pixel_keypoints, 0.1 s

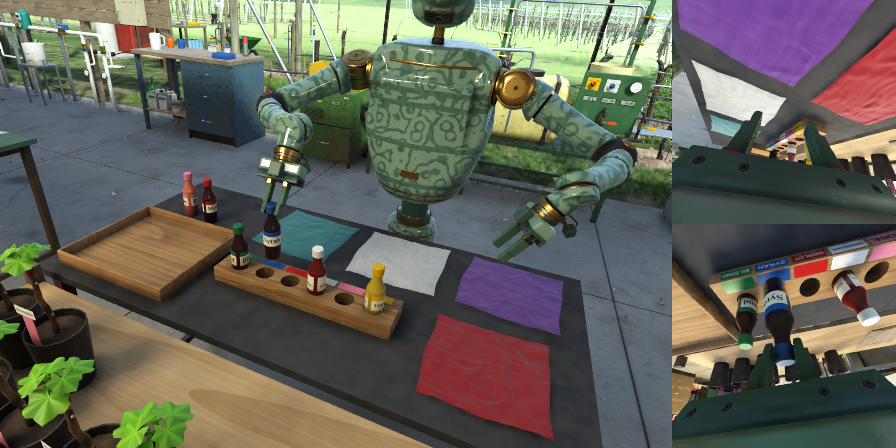R -158 -35 1016, -26 96 -8, 92 22 -31, 26. L 398 61 995, -61 65 46, -17 46 -87, 59. Base. Camera 666, 5 -88 -48

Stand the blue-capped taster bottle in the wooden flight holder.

R442415476422484474435489477 L705488500 B500500500
